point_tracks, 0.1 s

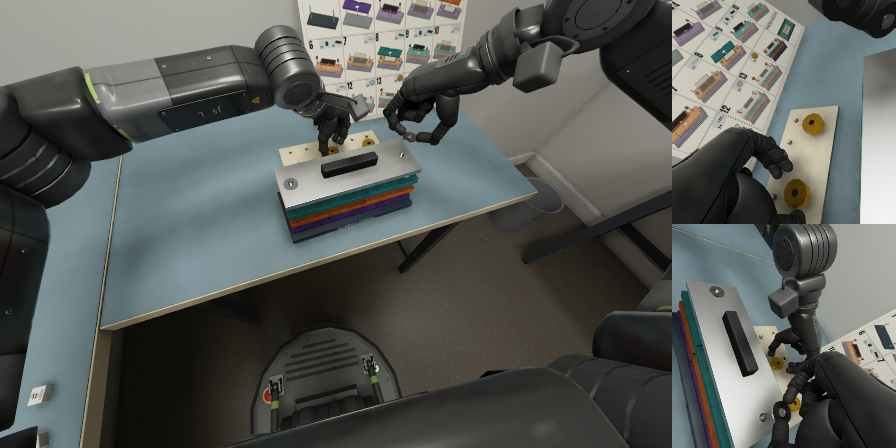R 126 -148 386, -5 48 87, -86 -46 21, 9, tips 17 30 107, 18 63 109, 6 45 65, -10 42 58, -22 41 53. L -9 -180 510, -5 49 87, -49 75 -44, 41, tips 15 -19 124, 24 -75 125, 7 -75 125, -10 -41 66, -21 -39 59. Base. Camera 400, 4 -48 -87
0: (439.8, 58.7, 0.281)
1: (416.0, 140.3, 0.383)
2: (400.2, 133.8, 0.389)
3: (0.017, 0.030, 0.107)
4: (0.018, 0.063, 0.109)
5: (0.006, 0.045, 0.065)
6: (-0.010, 0.042, 0.058)
7: (-0.022, 0.041, 0.053)
10: (333.3, 91.6, 0.406)
11: (324.2, 152.3, 0.497)
12: (337.6, 136.5, 0.524)
13: (0.015, -0.019, 0.124)
14: (0.024, -0.075, 0.125)
15: (0.007, -0.075, 0.125)
16: (-0.010, -0.041, 0.066)
17: (-0.021, -0.039, 0.059)
base: (0.000, 0.000, 0.000)

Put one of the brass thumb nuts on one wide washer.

0: (436.8, 64.5, 0.286)
1: (411.6, 142.5, 0.389)
2: (401.0, 138.1, 0.393)
3: (0.017, 0.033, 0.105)
4: (0.018, 0.057, 0.106)
6: (-0.011, 0.042, 0.058)
7: (-0.021, 0.041, 0.052)
10: (333.0, 95.0, 0.411)
11: (324.1, 154.4, 0.502)
12: (337.4, 138.6, 0.529)
17: (-0.021, -0.039, 0.060)
